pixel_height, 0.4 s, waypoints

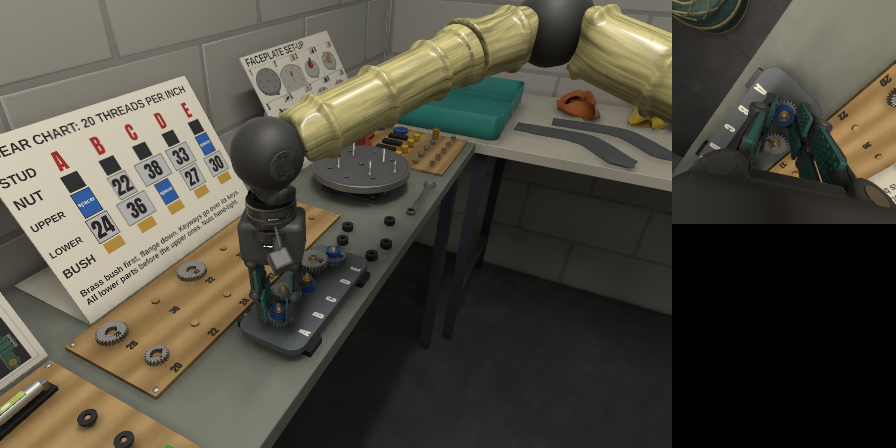R -77 453 506, 0 100 0, -100 0 5, 28. Camera 509, 1 53 85, 100 -1 0

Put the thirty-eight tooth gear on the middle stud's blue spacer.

R277295066500500500510
